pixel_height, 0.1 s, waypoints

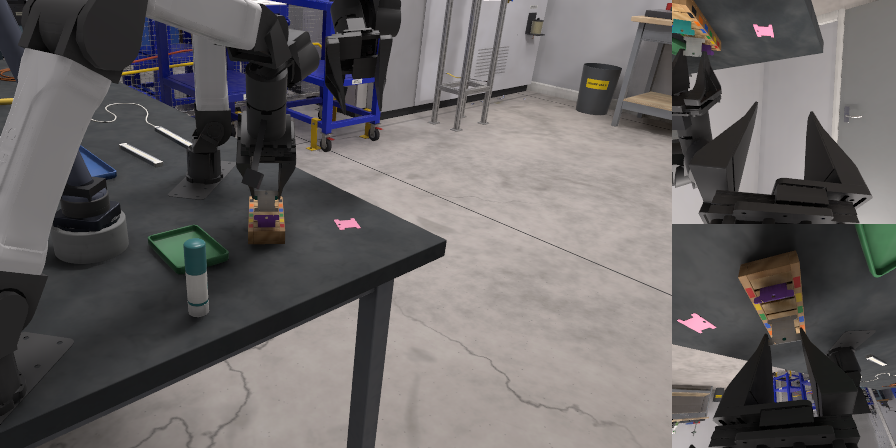R -91 347 810, -5 92 39, -99 0 -11, 37. L 58 242 965, 18 57 -80, 98 -11 14, 60. Camera 409, 2 44 90, 100 -5 0

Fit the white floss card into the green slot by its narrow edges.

R265195057499500500490 L361105167500500501500
